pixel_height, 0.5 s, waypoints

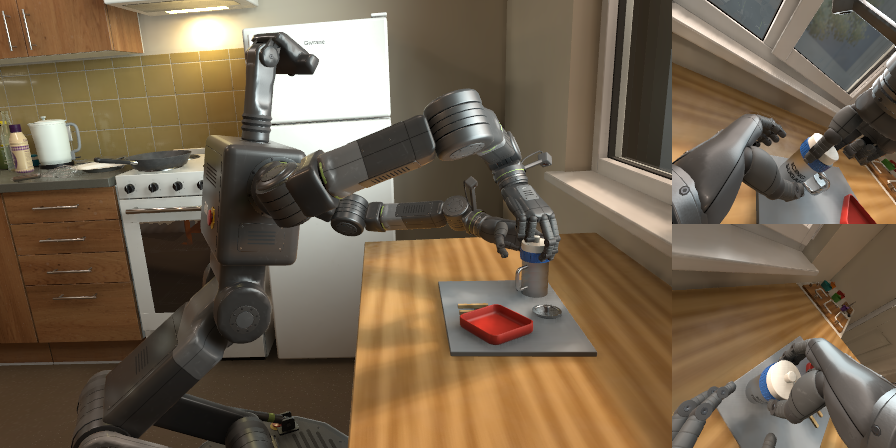R 389 367 1021, 0 100 0, 30 0 -95, 52, tips 15 13 124, 24 81 126, 6 80 125, -10 41 57, -21 40 52. L 391 393 1083, -1 31 -95, -100 0 1, 76, tips 15 -2 125, 21 -93 126, 4 -92 125, -12 -93 122, -28 -94 107. Base. Camera 474, -2 27 96, 100 7 0

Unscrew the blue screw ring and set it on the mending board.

R534248108500503500488t500499500i500501500m500501500r500500500l500500500 L526254077500500500501t500500500m500500500r500500500l500500500 B500500500
